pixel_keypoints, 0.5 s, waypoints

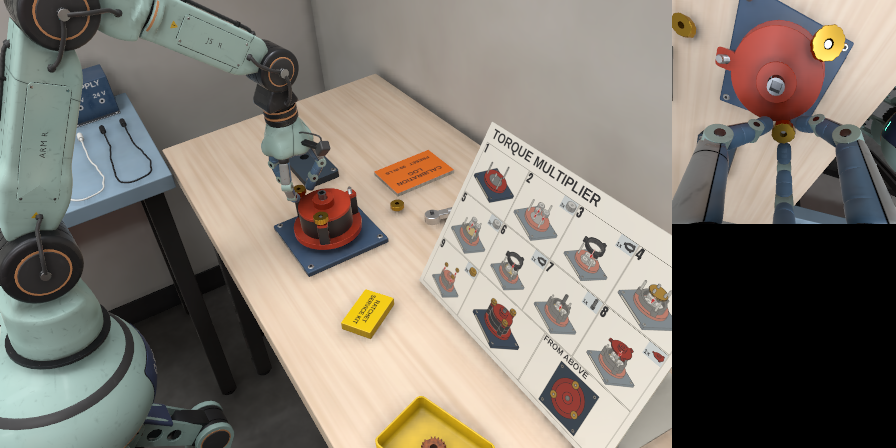R -73 -69 1217, 15 77 62, -93 32 -18, 31, tips 0 -23 146, 21 12 146, -20 12 147. Base. Camera 791, -14 -77 -62

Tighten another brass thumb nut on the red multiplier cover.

R449364500468442499454449502t500514495i482490493m518489492
